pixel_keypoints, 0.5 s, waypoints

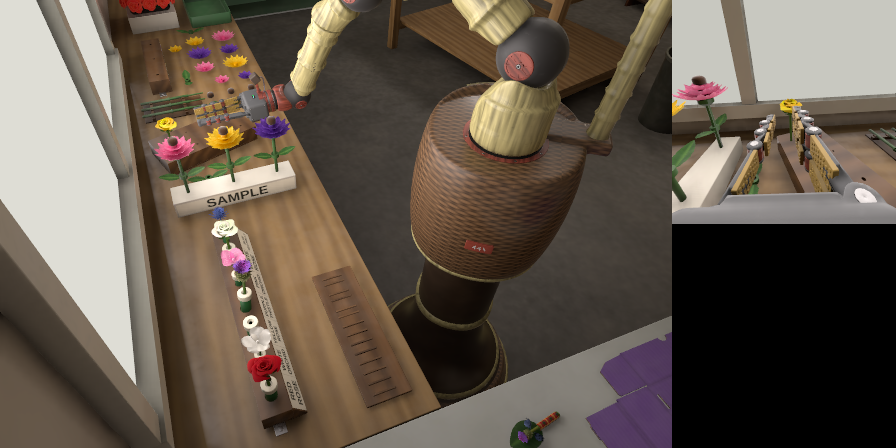R -374 -302 1321, -94 29 -18, -34 -68 65, 28. Base. Camera 1772, 0 -68 -73

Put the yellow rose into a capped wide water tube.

R394352527353370525352355525 B500500500
